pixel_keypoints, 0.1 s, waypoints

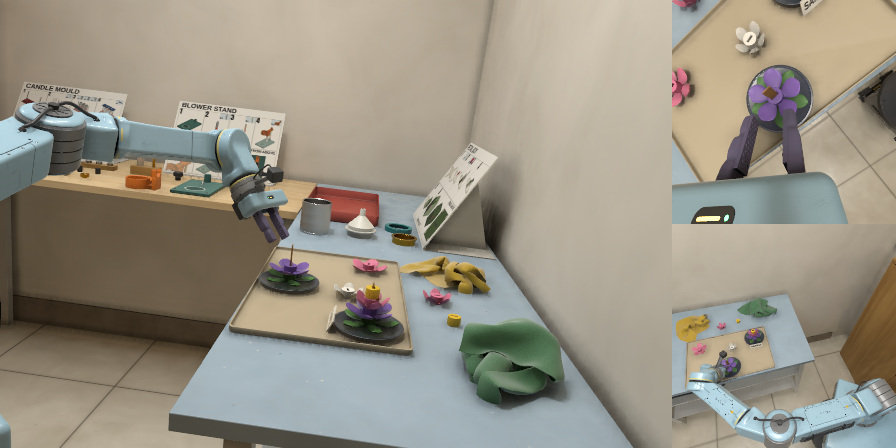R -124 22 1081, 48 87 -15, -53 14 -84, 30. Base. Camera 389, 12 -96 -24

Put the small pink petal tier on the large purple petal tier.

R407424501448498513421509488 B500500500
